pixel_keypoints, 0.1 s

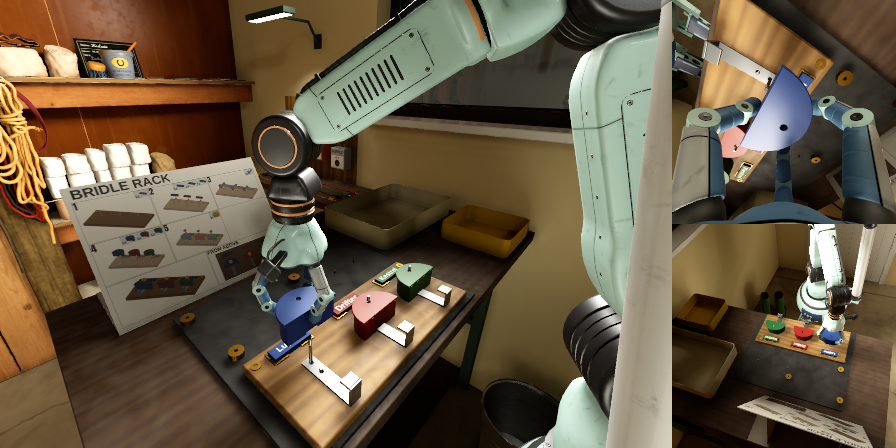R -60 127 493, 0 92 40, -73 -27 63, 54, tips 0 -37 146, 30 16 146, -30 16 146. Base. Camera 446, 0 -91 -41

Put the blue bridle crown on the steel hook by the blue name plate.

R461525476480641483455617466t500514496i489490496m511489495 B500500500
